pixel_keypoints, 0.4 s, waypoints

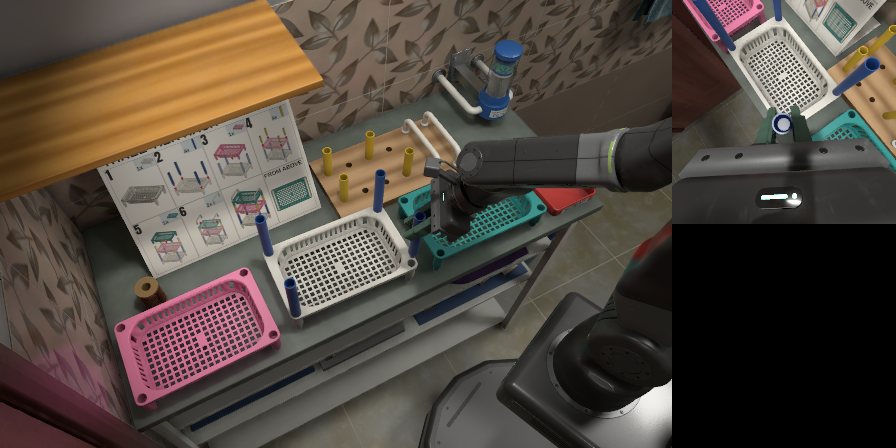R 139 7 957, -57 40 72, 9 -84 54, 19. Camera 1000, -2 -55 -83

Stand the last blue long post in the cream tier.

R621469511574519515574505504
